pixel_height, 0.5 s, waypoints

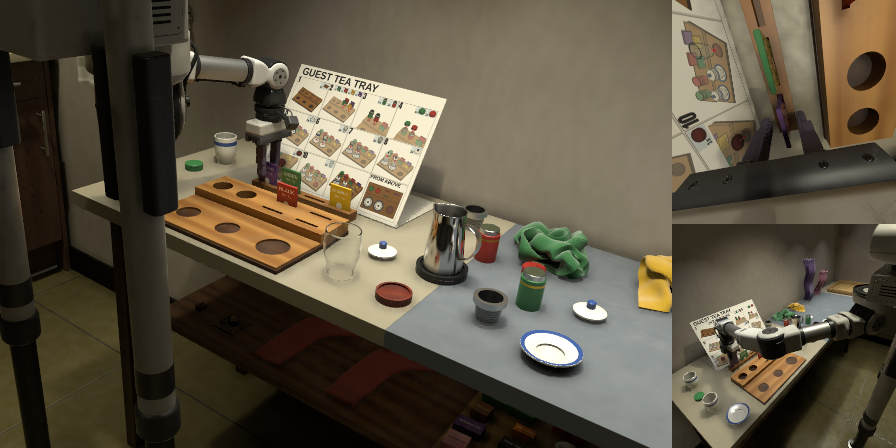R -122 553 1485, 0 100 0, -59 0 -81, 34. Base. Camera 611, 3 42 91, 100 -7 0

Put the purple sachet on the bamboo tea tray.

R267166060500500500466
